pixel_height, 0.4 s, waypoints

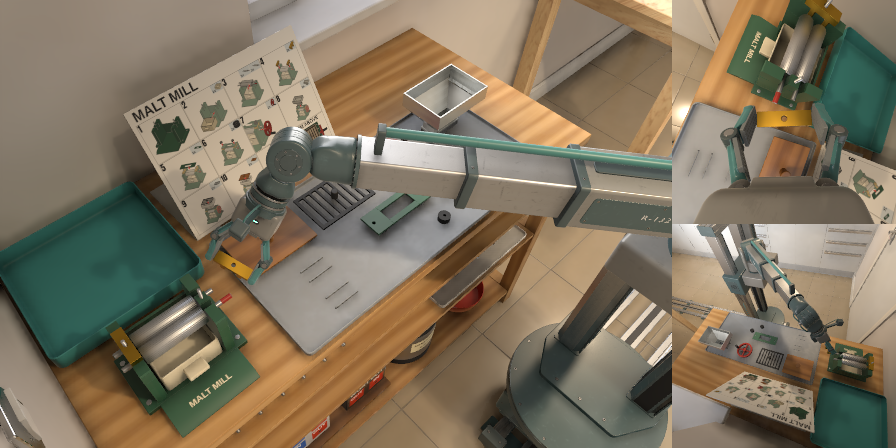R -184 792 518, -48 80 -36, -86 -33 40, 70. Base. Camera 970, -1 79 61, 100 1 0

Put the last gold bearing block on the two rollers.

R205268192457542486490 B500500500
